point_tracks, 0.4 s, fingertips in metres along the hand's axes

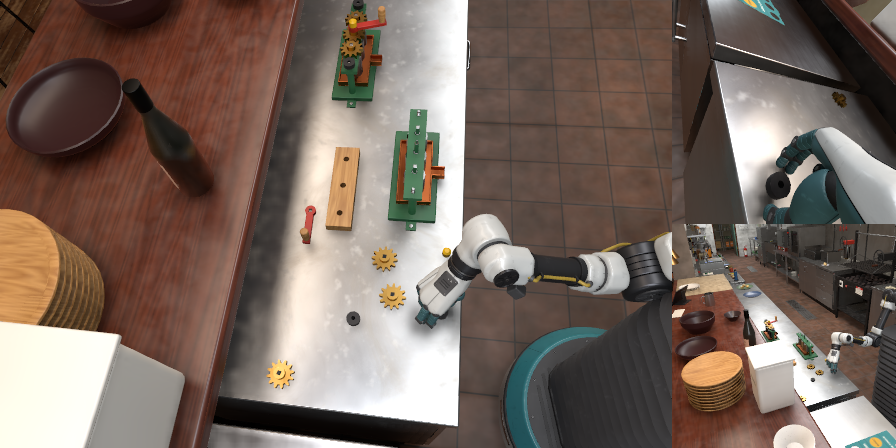R 221 183 1073, 11 44 89, -79 58 -19, 43, tips 15 18 124, 23 76 126, 7 76 125, -10 40 66, -21 39 60. Base. Camera 1078, -11 -44 -89
0: (444.3, 291.8, 0.966)
1: (450.9, 300.8, 1.079)
2: (428.5, 319.2, 1.067)
3 thumb: (0.015, 0.018, 0.124)
4 index: (0.023, 0.076, 0.126)
5 middle: (0.007, 0.076, 0.125)
6 ring: (-0.010, 0.040, 0.066)
7 little: (-0.021, 0.039, 0.060)
base: (0.000, 0.000, 0.000)

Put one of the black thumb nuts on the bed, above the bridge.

0: (444.4, 291.6, 0.966)
1: (444.8, 305.8, 1.076)
2: (434.8, 313.9, 1.071)
3 thumb: (0.015, 0.029, 0.124)
4 index: (0.024, 0.061, 0.126)
5 middle: (0.007, 0.060, 0.126)
7 little: (-0.021, 0.039, 0.059)
